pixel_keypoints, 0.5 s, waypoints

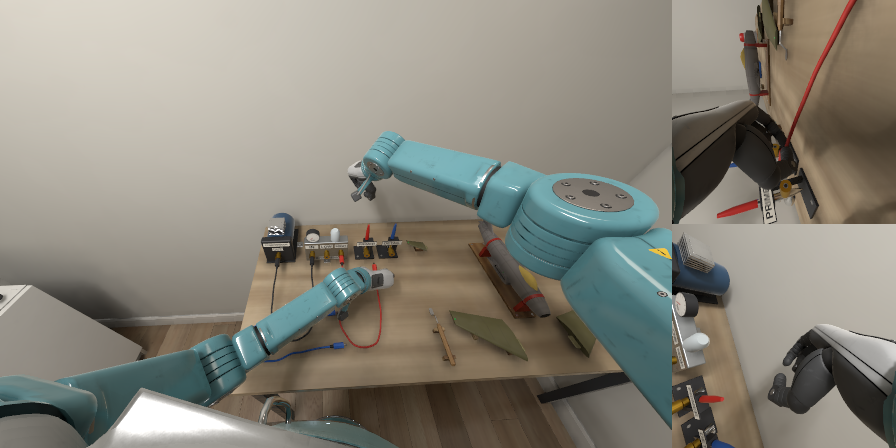R 83 -90 651, 27 52 81, -51 -64 57, 8, tips 18 31 106, 18 63 108, 6 44 74. L 125 155 698, 4 0 100, -100 3 4, 0, tips 18 -35 106, 19 -54 108, 7 -45 64. Base. Head 12 44. Camera 640, 0 -72 -70

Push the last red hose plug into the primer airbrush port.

R519407501529456505525450497t500499500i500500500m500500500 L539578530529565524536563526t500496499i500504498m500500501 B500500500
